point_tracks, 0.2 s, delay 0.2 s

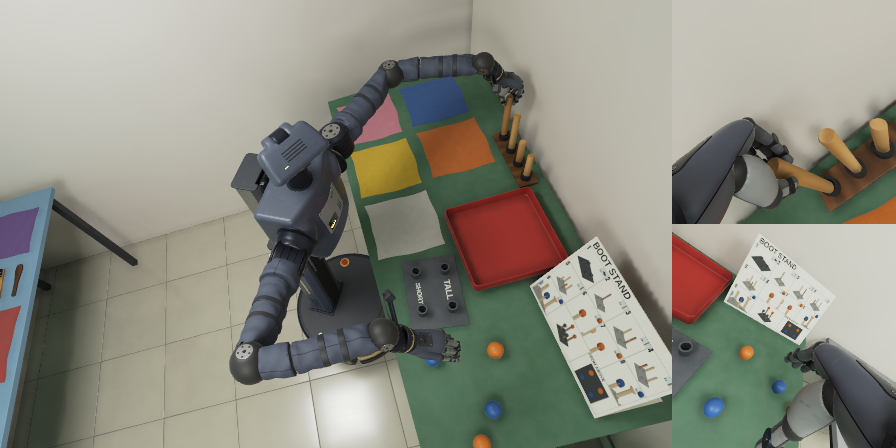R 249 321 1160, 21 50 84, 98 -13 -17, 96, tips 15 -12 123, 21 106 124, 4 106 125, -13 107 122, -28 104 102. L 638 -448 1630, 21 50 84, -97 19 13, 15, tips 15 -31 124, 20 -60 126, 3 -61 125, -12 -54 122, -28 -56 109. Base. Camera 1489, -21 -50 -84
0: (428.8, 332.4, 1.059)
1: (408.0, 347.6, 1.169)
2: (452.9, 343.8, 1.150)
3: (0.015, -0.012, 0.123)
4: (0.021, 0.106, 0.124)
5: (0.004, 0.106, 0.125)
6: (-0.013, 0.107, 0.122)
7: (-0.028, 0.104, 0.102)
10: (512.6, 75.6, 1.529)
11: (503.6, 102.1, 1.632)
12: (513.5, 99.9, 1.627)
13: (0.015, -0.031, 0.124)
14: (0.020, -0.060, 0.126)
15: (0.003, -0.061, 0.125)
16: (-0.012, -0.054, 0.122)
17: (-0.028, -0.056, 0.109)
base: (0.000, 0.000, 0.000)

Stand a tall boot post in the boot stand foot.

0: (428.7, 332.5, 1.059)
1: (407.9, 347.7, 1.169)
2: (452.8, 343.9, 1.150)
10: (511.0, 72.2, 1.478)
11: (503.9, 99.2, 1.580)
12: (509.9, 98.1, 1.577)
13: (0.019, -0.059, 0.113)
14: (0.020, -0.041, 0.119)
15: (0.004, -0.054, 0.122)
